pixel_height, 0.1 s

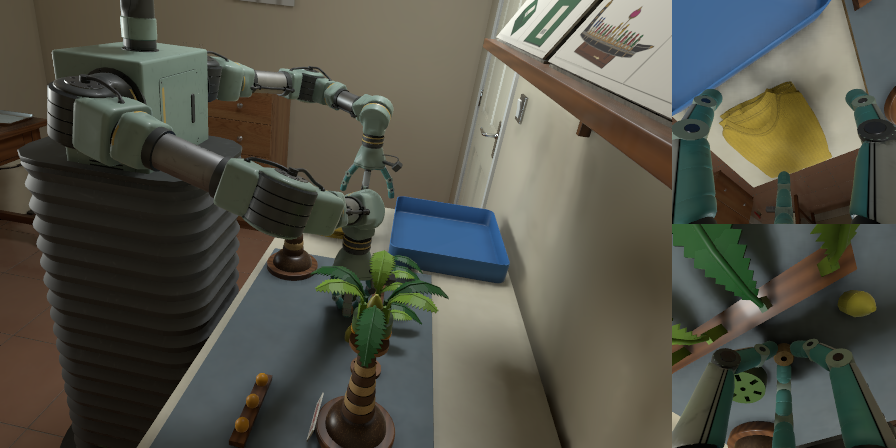R 89 621 875, 0 100 0, -94 0 -35, 19, tips 0 -17 147, 15 8 146, -16 9 147. L 136 509 1267, 0 100 0, -18 0 -98, 142, tips 0 82 147, 71 -41 147, -71 -41 147. Base. Camera 648, 4 43 90, 100 -10 0

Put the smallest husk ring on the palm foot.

R348302038500500500485t500504499i495497498m505497498 L365195139500500500500 B500500500
